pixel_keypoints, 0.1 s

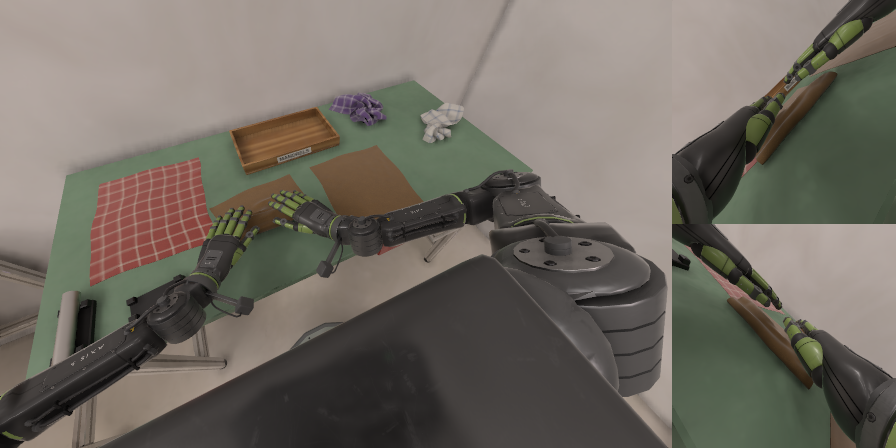R -99 11 613, -38 24 89, -72 -68 -13, 30, tips 55 104 75, 27 144 96, 4 153 102, -18 145 97, -39 120 88. L -236 68 579, 3 8 100, -8 99 -7, 29, tips 56 -104 75, 27 -143 97, 4 -153 102, -18 -145 97, -40 -123 85. Base. Head -25 58. Camera 1388, 0 -53 -85

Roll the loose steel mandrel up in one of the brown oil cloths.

R473479538466505530455490532i500500500m500499500r500500500l499502496 L383531542406545533408514534t500500500i500500500m500500500r500500500l500500500 B500500500 E501500
